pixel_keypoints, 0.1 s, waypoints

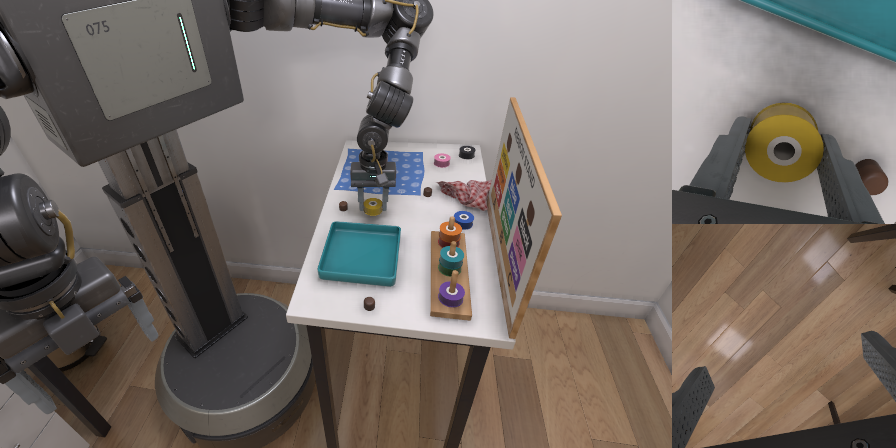R -274 161 465, 6 77 63, 68 -49 54, 110. L 98 -50 1062, 5 77 63, -100 -1 9, 49. Base. Camera 1451, -6 -77 -63

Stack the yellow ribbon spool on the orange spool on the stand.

R212601500 L545395456532458459556458459 B500500500
